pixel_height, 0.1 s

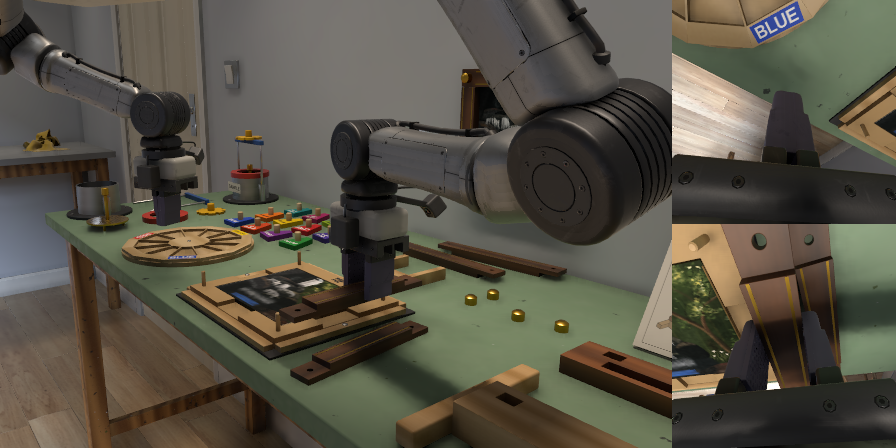R 39 255 730, 0 100 0, 61 0 -79, 31. L -286 226 995, 0 100 0, 88 0 -48, 0. Base. Camera 325, 0 23 97, 100 0 0

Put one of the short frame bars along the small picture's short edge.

R352280067500500500489 L167216099 B500500500
